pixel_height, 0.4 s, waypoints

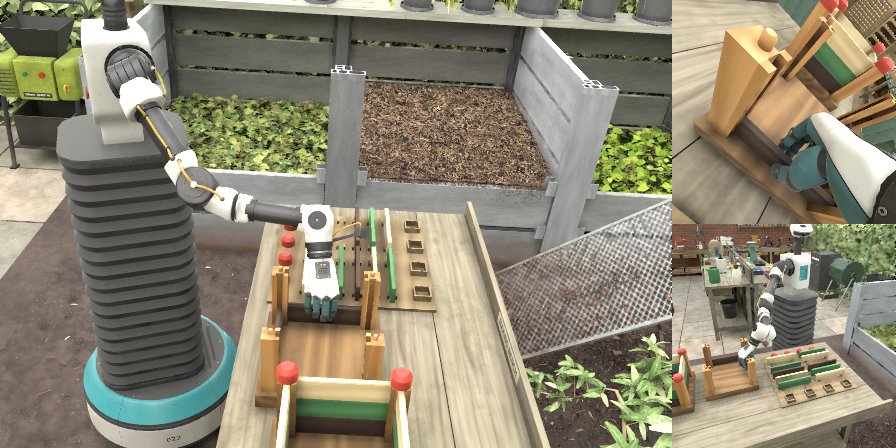R 31 972 1151, 0 100 6, 16 6 -99, 9, tips 16 33 125, 21 58 126, 4 56 125, -12 52 121, -28 52 109. Base. Camera 1045, 3 53 85, 100 -5 0

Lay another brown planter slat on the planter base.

R326312072500500500521t500492499i500511499m500513500r500511500l500514500 B500500500
